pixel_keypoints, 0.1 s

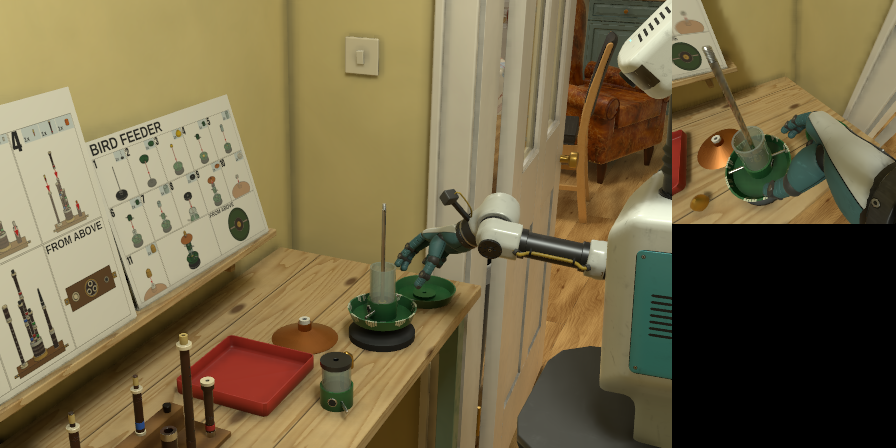R 151 97 1754, -59 79 12, -27 -34 90, 81, tips 15 -1 125, 24 94 126, 6 95 126, -10 40 66, -22 39 59. Base. Camera 1623, 0 -93 -36

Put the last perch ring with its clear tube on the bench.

R605505502577592501560560504t500500500i500500500m500501500r500500500l500500500 B500500500
